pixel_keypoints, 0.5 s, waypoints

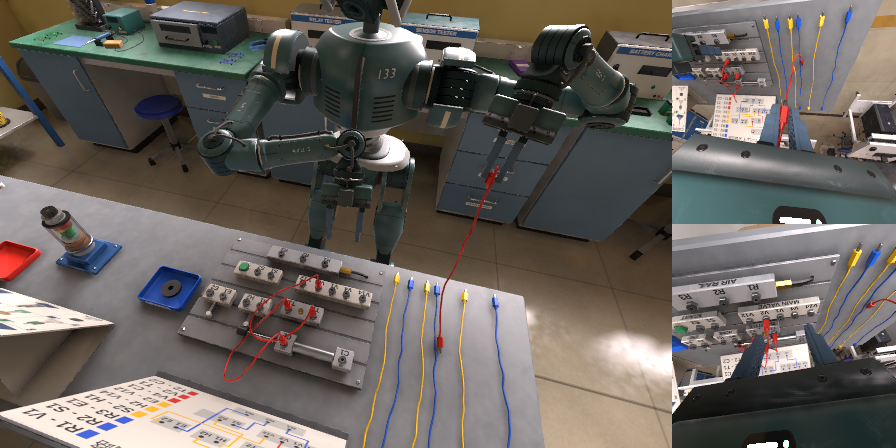R 17 26 735, -8 96 25, 99 11 -9, 56. L 281 -89 558, -32 88 35, 83 44 -35, 13. Base. Camera 710, 1 -67 -74

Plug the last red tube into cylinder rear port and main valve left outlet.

R546438493534518474566512496 L707275441675387422662382416 B500500500
